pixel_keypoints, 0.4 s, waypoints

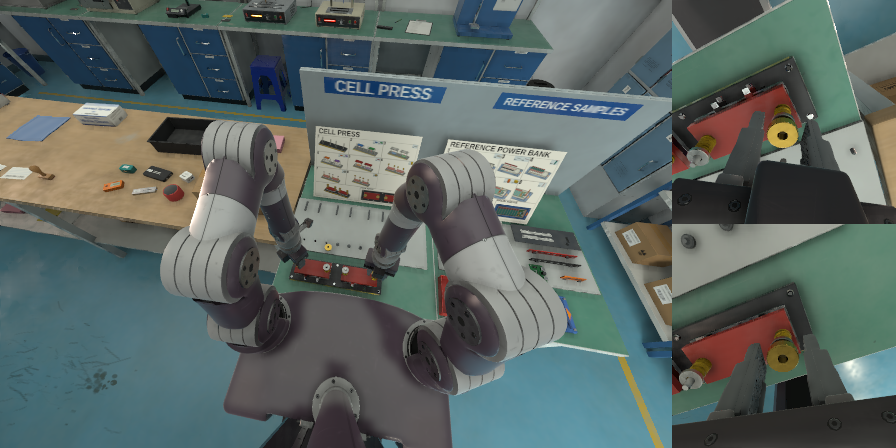R 136 165 751, 0 53 85, 94 30 -18, 37. L -136 126 777, 0 53 85, -71 -60 37, 37. Base. Camera 1642, 0 -53 -85

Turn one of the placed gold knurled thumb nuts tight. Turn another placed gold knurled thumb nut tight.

R546551498533571493545572505 L454529499456549492465556507 B500500500
